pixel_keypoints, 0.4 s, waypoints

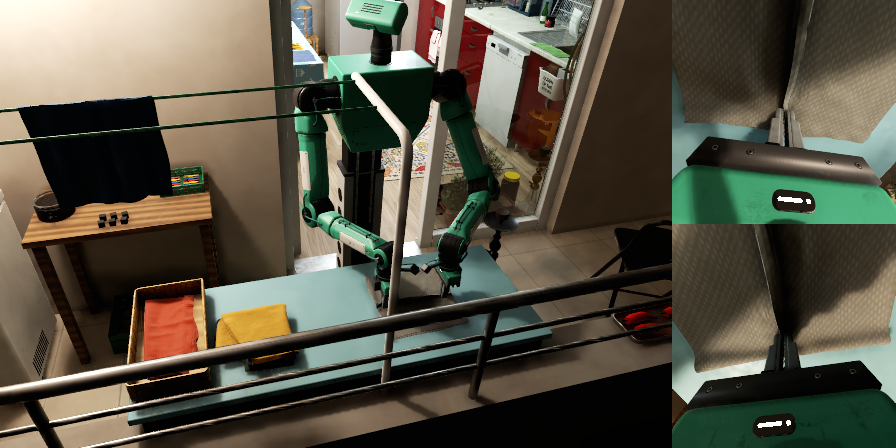R 163 266 1701, -1 82 57, 24 55 -80, 3. L 370 237 1744, 0 81 58, -24 -57 79, 4. Base. Camera 2013, 1 -82 -58

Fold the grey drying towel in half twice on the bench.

R549576501545612503548622498 L610562501604597503608607498 B500500500
